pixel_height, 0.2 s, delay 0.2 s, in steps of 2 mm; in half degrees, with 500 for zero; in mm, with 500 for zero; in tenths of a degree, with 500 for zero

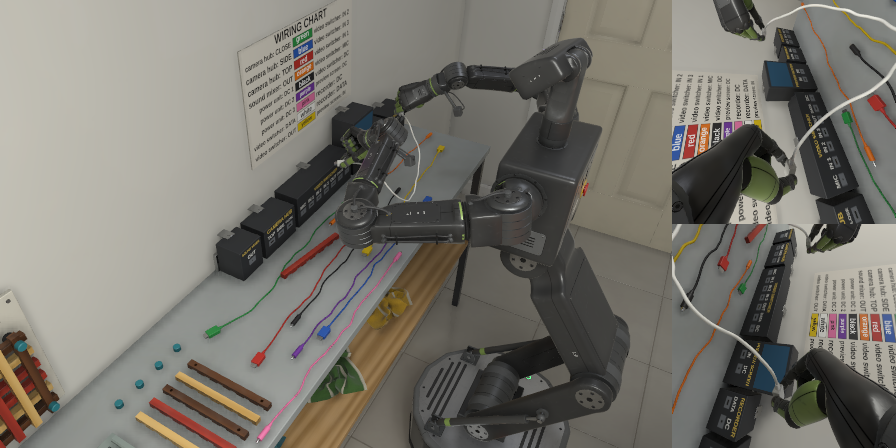R 202 847 1663, -32 69 64, -88 2 -47, 3, tips 18 35 123, 16 60 125, 7 45 62, -10 43 56, -22 42 51. L 13 842 1352, -70 71 5, -8 -1 -100, 5, tips 17 -33 124, 16 -59 126, 7 -45 62, -10 -43 56, -22 -42 51. Base. Camera 1911, -1 62 78, 100 1 0

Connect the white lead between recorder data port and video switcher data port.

R407103536495474497497t503525489i504475489m500500500r500500500l500500500 L362142539500525494495t501482494i503517493m500500501r500500500l500500500 B500500500
